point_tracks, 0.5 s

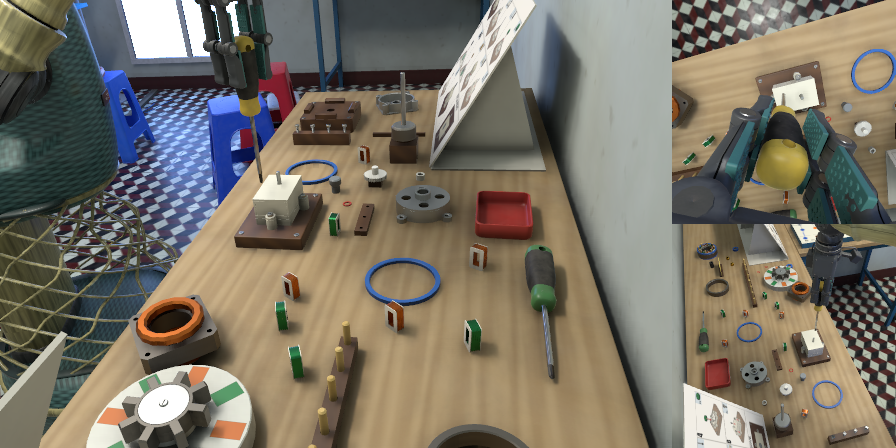R -121 -202 715, 8 86 50, 67 -42 61, 31. Camera 423, -8 -86 -51
0: (224.6, -35.6, 0.655)
1: (225.6, 71.2, 0.699)
2: (256.1, 61.7, 0.730)

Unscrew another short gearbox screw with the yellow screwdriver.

0: (229.1, -34.4, 0.639)
1: (230.5, 69.6, 0.705)
2: (260.3, 69.7, 0.694)
